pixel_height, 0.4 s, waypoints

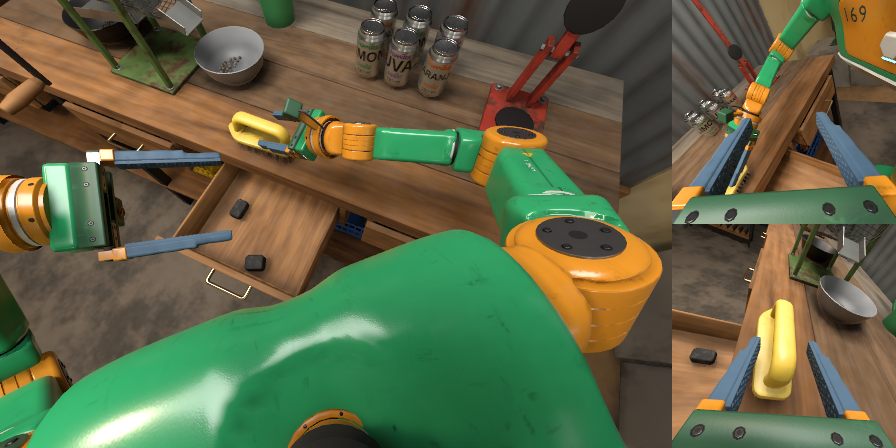R -133 429 375, -74 45 49, 43 -25 87, 58. L -141 270 137, 91 33 27, 17 30 -94, 80. Camera 496, 0 93 36, 100 0 0

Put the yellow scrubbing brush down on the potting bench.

R278130078500500500500 L214197226500500500500
